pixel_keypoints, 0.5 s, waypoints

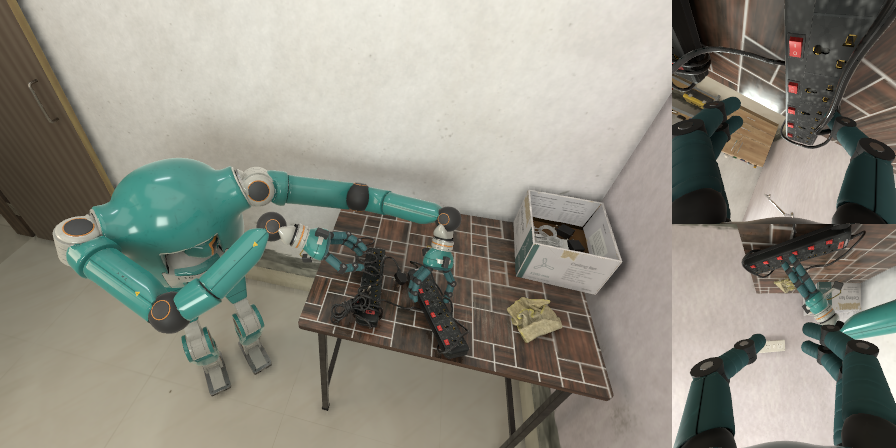R 59 86 935, 91 34 22, 8 -69 72, 40, tips 0 -29 145, 12 28 146, -12 27 147. L 278 214 1075, -17 97 16, 95 12 28, 93, tips 0 55 146, 12 -55 147, -12 -55 147. Camera 972, 0 -73 -68

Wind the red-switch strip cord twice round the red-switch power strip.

R479526500521560503522538497t500500500i500500500m500500500 L602550486609609496572603501t500501499i500500500m500500500
